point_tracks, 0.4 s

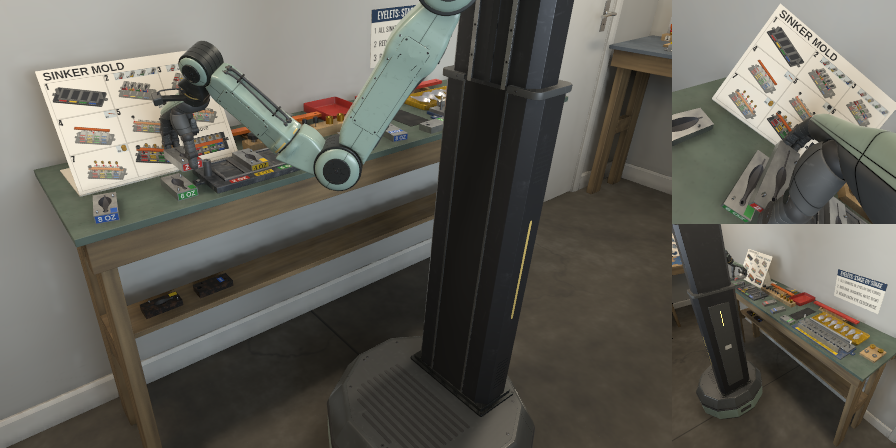R -361 -166 1256, -1 87 50, -61 -40 69, 102, tips 19 -3 149, 30 118 150, 8 118 150, -13 51 68. Base. Camera 1420, -1 -87 -49
0: (174.3, 102.8, 1.195)
1: (192.4, 161.0, 1.214)
2: (171.3, 144.8, 1.297)
3: (0.019, -0.003, 0.149)
4: (0.030, 0.118, 0.150)
5: (0.008, 0.118, 0.150)
6: (-0.013, 0.051, 0.068)
base: (0.000, 0.000, 0.000)

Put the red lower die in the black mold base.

0: (208.2, 91.5, 1.241)
1: (223.8, 146.9, 1.264)
2: (204.7, 133.9, 1.338)
3: (0.021, 0.037, 0.148)
4: (0.030, 0.097, 0.152)
5: (0.007, 0.100, 0.150)
